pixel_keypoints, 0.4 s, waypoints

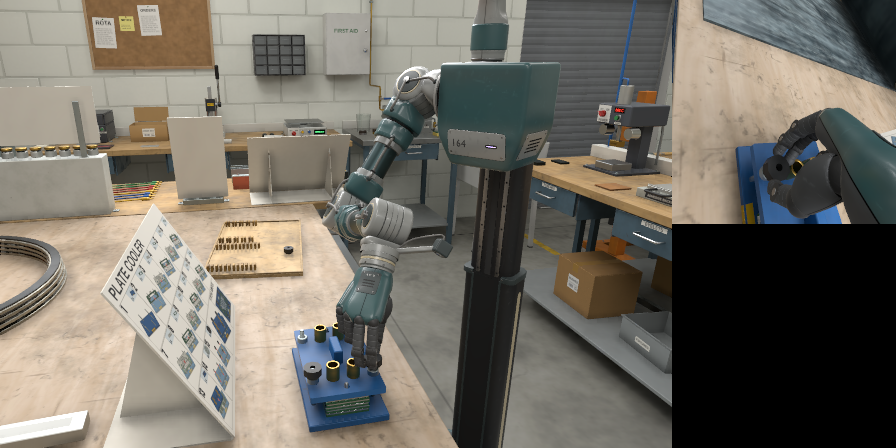R 59 213 781, 0 95 31, -41 28 -87, 24, tips 14 29 124, 24 69 125, 7 67 125, -10 40 62, -21 40 56. Base. Camera 545, 0 -95 -32

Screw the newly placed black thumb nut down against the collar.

R535593498528681502539705494t500499500i500501500m500501500r500500500l500500500 B500500500
